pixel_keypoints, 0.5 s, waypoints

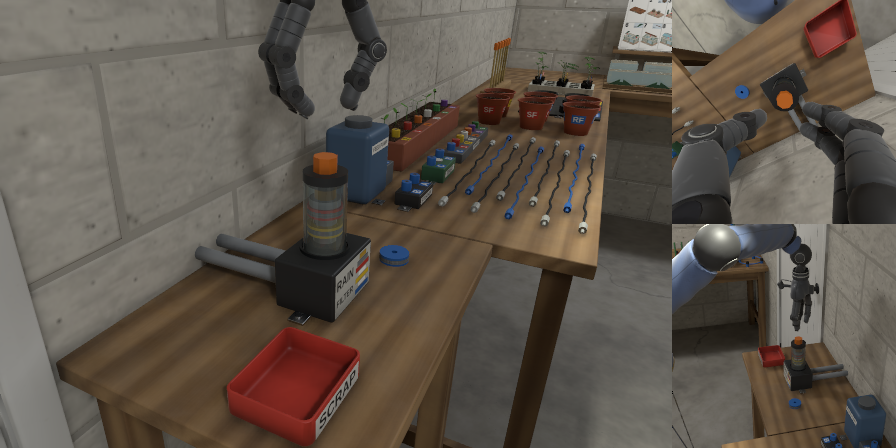R -13 -156 607, -2 90 43, -87 19 -45, 46, tips 0 -34 176, 15 34 178, -15 34 178. Camera 398, 2 -91 -42

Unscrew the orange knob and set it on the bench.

R492221533509377492472369568t500501500i500497500m500497500
